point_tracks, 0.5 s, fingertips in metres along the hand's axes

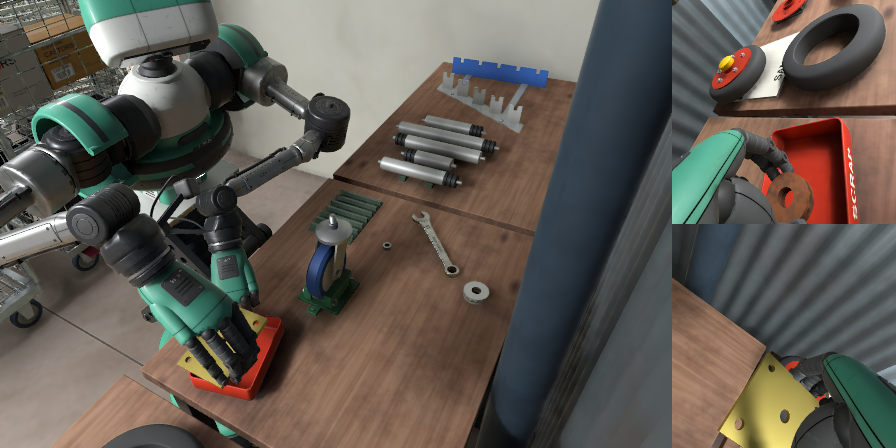R -149 158 628, 6 76 65, 86 30 -42, 69, tips 15 5 125, 21 91 125, 4 86 125, -13 93 122, -28 89 109. L -188 176 887, 6 76 65, -24 -62 75, 43, tips 15 -19 124, 24 -76 126, 6 -77 125, -10 -43 56, -22 -42 51. Base. Camera 772, -6 -76 -64
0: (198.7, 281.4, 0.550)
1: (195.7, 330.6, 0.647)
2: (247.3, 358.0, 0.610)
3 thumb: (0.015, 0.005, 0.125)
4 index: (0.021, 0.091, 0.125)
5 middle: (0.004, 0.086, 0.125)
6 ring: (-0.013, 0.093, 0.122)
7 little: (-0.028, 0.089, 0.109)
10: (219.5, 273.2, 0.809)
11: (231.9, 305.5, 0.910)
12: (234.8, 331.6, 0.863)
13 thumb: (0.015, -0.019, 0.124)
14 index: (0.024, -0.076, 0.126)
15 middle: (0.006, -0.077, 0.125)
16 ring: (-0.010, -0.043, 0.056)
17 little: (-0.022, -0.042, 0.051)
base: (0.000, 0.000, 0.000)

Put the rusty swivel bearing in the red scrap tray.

0: (198.7, 280.6, 0.551)
1: (199.9, 332.2, 0.644)
2: (242.7, 354.8, 0.613)
3 thumb: (0.016, 0.030, 0.123)
4 index: (0.020, 0.076, 0.126)
5 middle: (0.004, 0.085, 0.125)
6 ring: (-0.012, 0.089, 0.121)
7 little: (-0.028, 0.088, 0.110)
10: (218.1, 277.9, 0.812)
11: (230.9, 312.8, 0.907)
12: (233.0, 332.7, 0.871)
13 thumb: (0.016, -0.045, 0.117)
14 index: (0.022, -0.062, 0.123)
15 middle: (0.006, -0.062, 0.121)
17 little: (-0.021, -0.041, 0.052)
